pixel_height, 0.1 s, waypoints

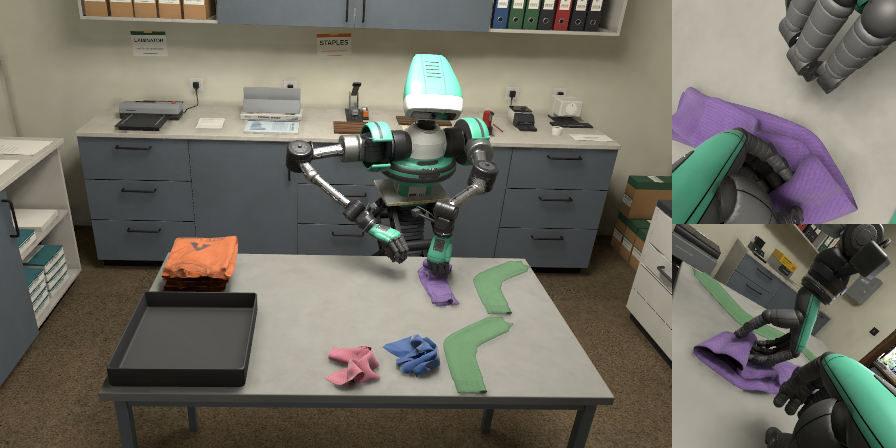R 244 958 1714, 33 93 -19, 80 -38 -47, 20, tips 15 29 124, 21 65 125, 4 65 125, -12 65 121, -28 68 110. L 382 976 1716, 28 80 54, 37 -60 71, 24, tips 15 -27 124, 21 -66 125, 4 -67 125, -13 -67 121, -28 -68 110. Base. Camera 1012, 1 44 90, 100 -3 0

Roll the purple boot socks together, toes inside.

R397257055500501500501t500501500i500500499m500500500r500501500l500501500 L436262037498499501510t500507500i500493500m500493500r500493500l500492500 B500500500
